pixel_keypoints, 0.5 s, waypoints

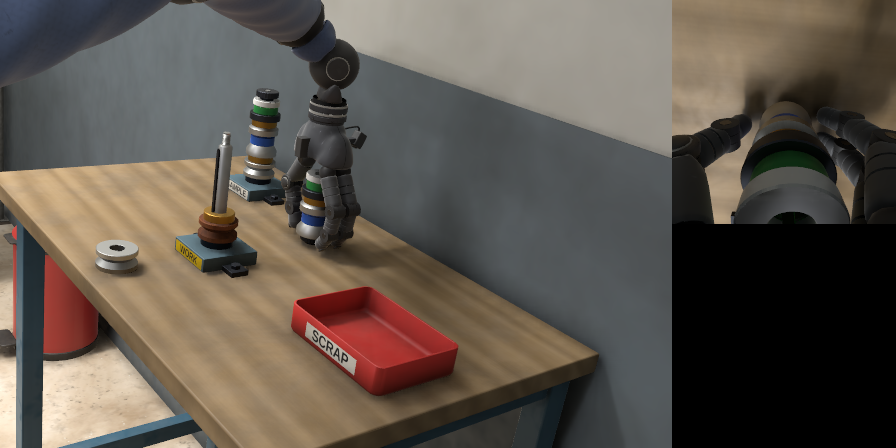R -37 4 1326, -13 93 35, 61 35 -71, 70, tips 0 -47 177, 15 45 178, -15 45 178. Camera 497, 14 -93 -35

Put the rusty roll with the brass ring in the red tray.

R430364434382459416416491409t500498500i500502500m500502500
